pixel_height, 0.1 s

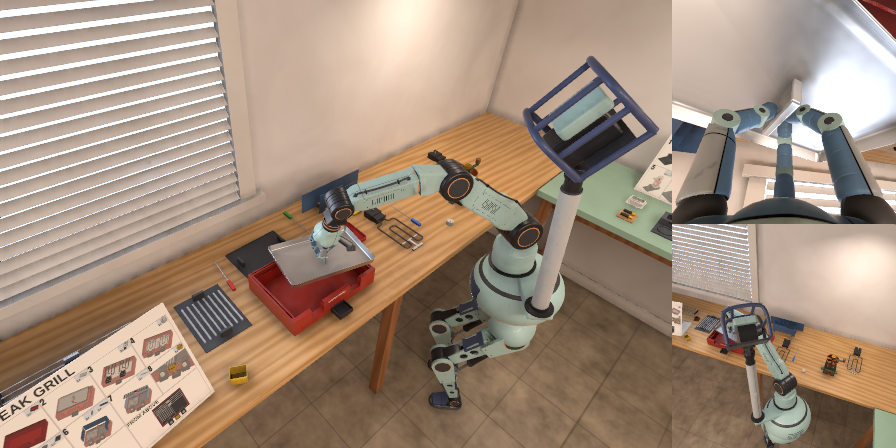R -12 953 994, -21 96 19, -87 -10 -47, 5, tips 0 -17 146, 6 4 144, -5 4 144. Base. Camera 1103, 3 64 77, 100 -4 0

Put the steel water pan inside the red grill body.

R313259143499480500522t500537471i484476481m512476484 B500500500
